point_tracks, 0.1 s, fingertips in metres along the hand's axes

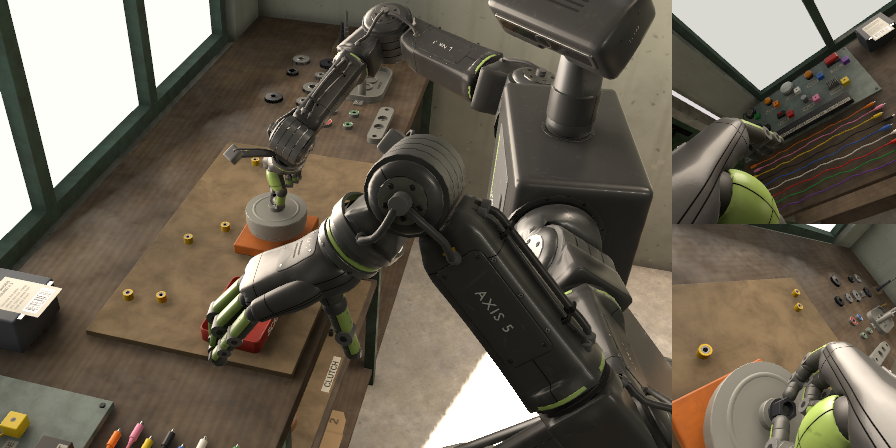R -116 -45 1522, -1 80 59, -24 -58 78, 6, tips 18 31 106, 18 61 107, 6 44 71, -10 41 63, -21 39 57. L -43 110 726, -1 80 59, 99 8 -9, 96, tips 15 12 123, 21 -106 124, 4 -106 125, -13 -107 122, -28 -104 102. Base. Camera 976, 1 -81 -59
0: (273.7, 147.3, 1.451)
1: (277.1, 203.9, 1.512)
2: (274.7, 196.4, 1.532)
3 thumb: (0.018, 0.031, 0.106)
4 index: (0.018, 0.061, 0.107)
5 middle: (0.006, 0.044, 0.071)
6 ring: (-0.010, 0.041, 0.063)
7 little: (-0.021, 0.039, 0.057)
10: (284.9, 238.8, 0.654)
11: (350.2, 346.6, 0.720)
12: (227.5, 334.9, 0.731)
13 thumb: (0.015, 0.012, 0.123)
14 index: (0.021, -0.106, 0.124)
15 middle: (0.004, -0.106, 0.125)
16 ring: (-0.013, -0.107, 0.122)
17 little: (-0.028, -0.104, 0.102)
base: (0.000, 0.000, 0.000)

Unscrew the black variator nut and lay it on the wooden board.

0: (273.1, 147.0, 1.451)
1: (278.8, 202.1, 1.516)
2: (272.2, 197.8, 1.528)
3 thumb: (0.019, 0.041, 0.102)
4 index: (0.020, 0.052, 0.102)
5 middle: (0.006, 0.044, 0.068)
6 ring: (-0.010, 0.041, 0.060)
7 little: (-0.020, 0.039, 0.055)
10: (284.4, 239.2, 0.654)
11: (349.9, 346.8, 0.720)
12: (227.2, 335.2, 0.731)
